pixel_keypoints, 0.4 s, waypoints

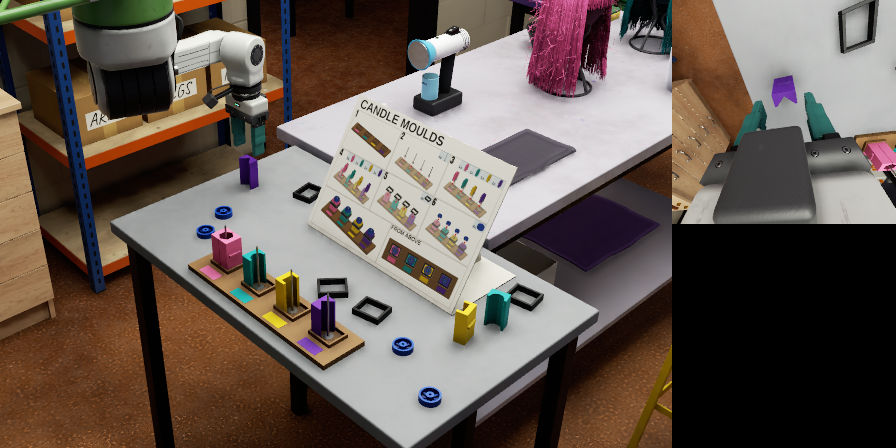R -197 -180 2084, 0 84 54, 69 39 -61, 56. Base. Camera 1944, 0 -84 -54

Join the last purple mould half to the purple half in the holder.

R411328509403391509424408509 B500500500
